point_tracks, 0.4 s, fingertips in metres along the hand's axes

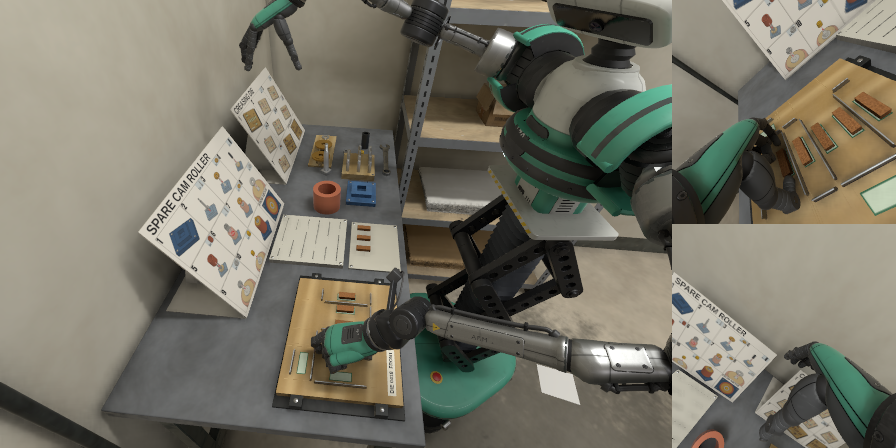R -148 -372 725, 0 74 67, -100 0 1, 96, tips 15 -12 123, 21 106 124, 4 106 125, -13 107 122, -28 104 102. L 12 271 639, -3 74 68, 99 9 -5, 31, tips 16 -15 108, 16 -79 108, 6 -43 74, -10 -40 64, -21 -39 59. Base. Camera 657, 3 -73 -68
0: (263.7, 1.2, 0.644)
1: (296.5, 63.9, 0.725)
2: (247.0, 63.9, 0.725)
3 thumb: (0.015, -0.012, 0.123)
4 index: (0.021, 0.106, 0.124)
5 middle: (0.004, 0.106, 0.125)
6 ring: (-0.013, 0.107, 0.122)
7 little: (-0.028, 0.104, 0.102)
10: (343.9, 324.8, 0.558)
11: (353.2, 355.9, 0.638)
12: (328.7, 353.3, 0.640)
13 thumb: (0.016, -0.015, 0.108)
14 index: (0.016, -0.079, 0.108)
15 middle: (0.006, -0.043, 0.074)
16 ring: (-0.010, -0.040, 0.064)
17 little: (-0.021, -0.039, 0.059)
base: (0.000, 0.000, 0.000)

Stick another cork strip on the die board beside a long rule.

0: (263.7, 1.3, 0.645)
1: (296.5, 63.9, 0.725)
2: (247.0, 63.9, 0.726)
10: (347.8, 321.7, 0.549)
11: (359.9, 353.7, 0.628)
12: (335.1, 351.9, 0.632)
16 ring: (-0.010, -0.040, 0.065)
17 little: (-0.021, -0.040, 0.059)
